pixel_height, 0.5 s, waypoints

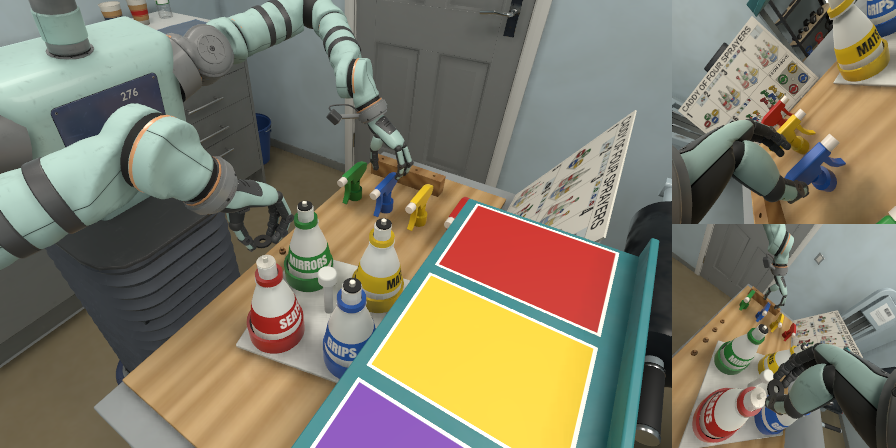R -107 372 401, 0 100 0, 82 0 58, 19, tips 13 24 105, 20 55 106, 5 55 105. L 105 486 739, 0 100 0, -82 0 57, 45, tips 12 -11 105, 20 -68 106, 6 -68 105. Base. Camera 607, -1 66 76, 100 2 0

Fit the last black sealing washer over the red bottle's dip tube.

R261245220500500500485t501505498i499497499m500499500 L387169121500500500499t500499500i500501500m500500500 B500500500
